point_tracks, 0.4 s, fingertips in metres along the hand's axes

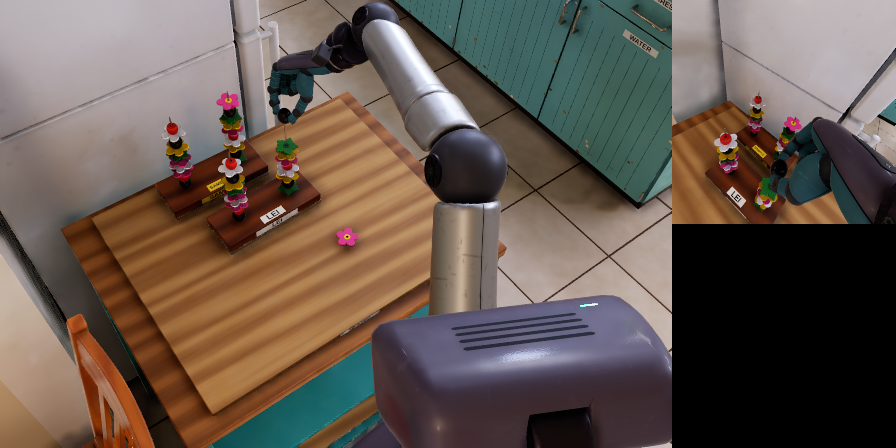R -93 -201 1226, -26 78 57, -82 -49 29, 11, tips 15 28 124, 15 62 126, 7 46 63, -10 42 56, -22 42 50. Base. Camera 1141, 2 -59 -81
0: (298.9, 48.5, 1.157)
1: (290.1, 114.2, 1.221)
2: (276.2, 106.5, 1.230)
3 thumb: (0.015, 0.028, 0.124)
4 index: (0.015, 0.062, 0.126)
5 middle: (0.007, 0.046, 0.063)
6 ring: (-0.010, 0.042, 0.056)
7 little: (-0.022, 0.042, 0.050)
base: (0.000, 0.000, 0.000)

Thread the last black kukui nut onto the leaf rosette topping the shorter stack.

0: (298.3, 50.5, 1.162)
1: (287.1, 114.5, 1.228)
2: (278.2, 109.5, 1.234)
3 thumb: (0.017, 0.037, 0.122)
4 index: (0.016, 0.053, 0.123)
5 middle: (0.007, 0.045, 0.063)
7 little: (-0.021, 0.042, 0.051)
